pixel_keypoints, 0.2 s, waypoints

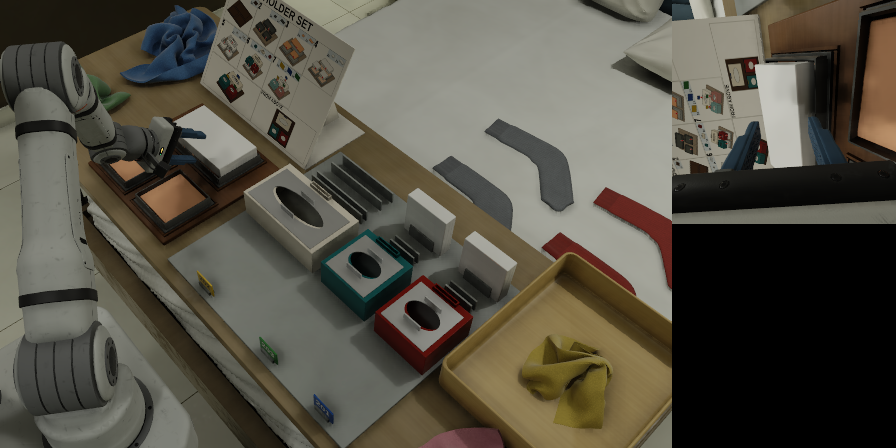R -310 -168 1522, 61 -4 79, -43 82 37, 51. Camera 1145, 0 -65 -76

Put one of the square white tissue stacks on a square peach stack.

R317373491368360490357397490
